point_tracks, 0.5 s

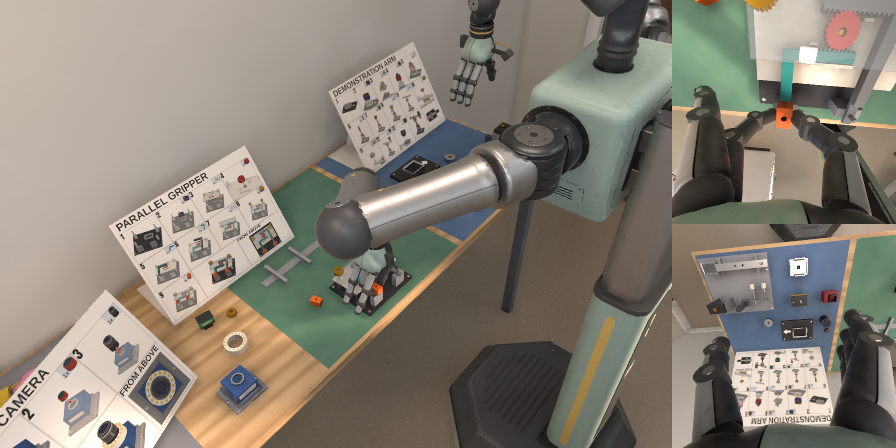R 380 -371 1481, 9 74 67, -69 53 -49, 126, tips 0 -75 145, 23 74 147, 0 74 147, -23 74 147. L 98 152 1353, 6 76 65, 70 -50 52, 12, tips 0 16 144, 23 -83 144, 0 -14 147, -23 -89 140. Base. Camera 1098, -9 -74 -67
0: (479.2, 43.3, 1.401)
1: (490.6, 74.9, 1.517)
2: (459.8, 97.0, 1.446)
3: (0.000, -0.075, 0.145)
4: (0.023, 0.074, 0.147)
5: (0.000, 0.074, 0.147)
6: (-0.023, 0.074, 0.147)
10: (373.8, 249.3, 1.275)
11: (378.8, 281.1, 1.361)
12: (370.2, 288.3, 1.344)
13: (0.000, 0.016, 0.144)
14: (0.023, -0.083, 0.144)
15: (0.000, -0.014, 0.147)
16: (-0.023, -0.089, 0.140)
base: (0.000, 0.000, 0.000)

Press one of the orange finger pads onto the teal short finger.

0: (479.0, 43.3, 1.402)
1: (490.4, 75.0, 1.518)
2: (459.6, 97.1, 1.446)
10: (373.7, 249.4, 1.275)
11: (379.9, 280.1, 1.364)
12: (369.0, 289.3, 1.343)
13: (0.000, 0.021, 0.144)
14: (0.023, -0.087, 0.142)
15: (0.000, -0.019, 0.146)
16: (-0.023, -0.091, 0.139)
